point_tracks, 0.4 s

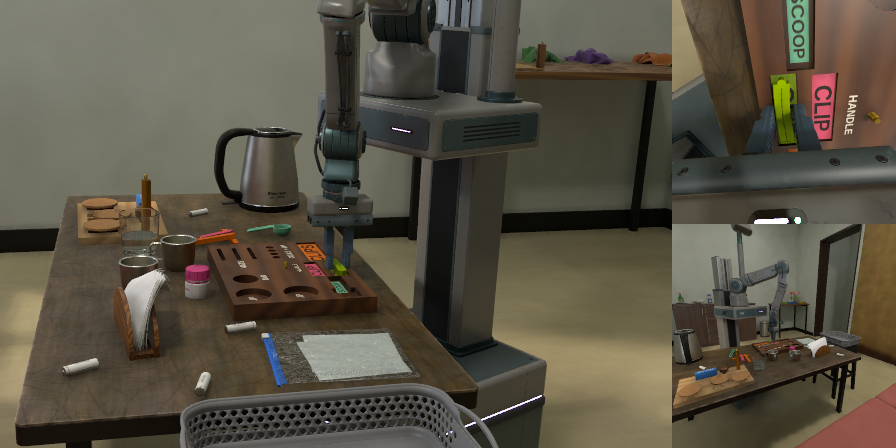R 3 69 1581, -4 96 26, -96 3 -27, 21. Base. Camera 512, 4 -97 -26
0: (339.4, 196.7, 1.550)
1: (347.4, 260.3, 1.586)
2: (325.9, 261.2, 1.576)
base: (0.000, 0.000, 0.000)

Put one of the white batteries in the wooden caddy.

0: (339.5, 192.0, 1.548)
1: (347.5, 255.8, 1.584)
2: (326.0, 256.7, 1.574)
